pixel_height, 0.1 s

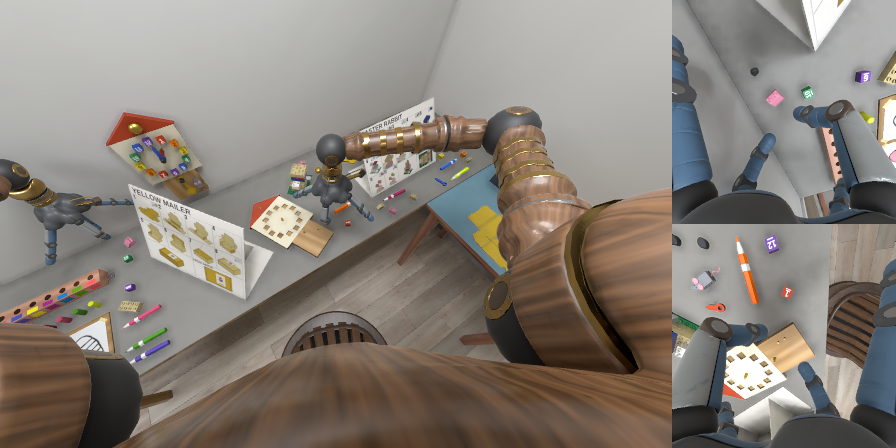R -11 700 458, 0 100 0, -34 0 -94, 71, tips 0 -45 179, 146 0 158, 0 45 179, -146 0 157. L -855 728 377, 3 100 -7, 84 -6 -53, 44, tips 0 32 179, 146 0 157, 0 -32 178, -147 0 157. Base. Camera 857, 0 87 49, 100 0 0

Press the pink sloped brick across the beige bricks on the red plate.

R331208158500500500500t500500500i500500501m500499500r500500500 L106234103500500501501t500501500i500500500m500500500r500500500 B500500500
